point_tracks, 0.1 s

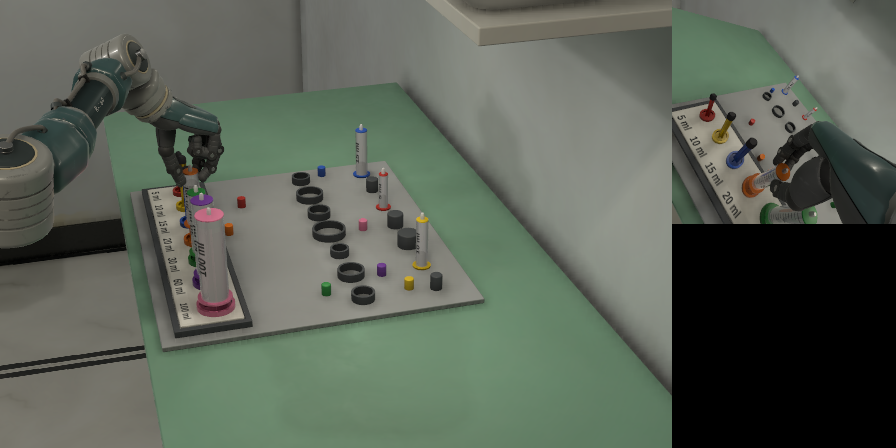R -210 -74 1616, 3 87 49, 77 -33 54, 15, tips 14 30 125, 24 60 126, 6 60 125, -10 43 56, -22 42 51. Camera 805, -2 -89 -46
0: (181.8, 94.9, 1.557)
1: (179.4, 175.8, 1.606)
2: (200.1, 168.3, 1.626)
3: (0.014, 0.030, 0.125)
4: (0.024, 0.060, 0.126)
5: (0.006, 0.060, 0.125)
6: (-0.010, 0.043, 0.056)
7: (-0.022, 0.042, 0.051)

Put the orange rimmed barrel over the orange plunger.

0: (181.6, 94.6, 1.556)
1: (178.7, 175.7, 1.605)
2: (200.3, 167.9, 1.625)
3: (0.014, 0.029, 0.124)
4: (0.025, 0.062, 0.126)
5: (0.006, 0.061, 0.125)
7: (-0.021, 0.042, 0.051)
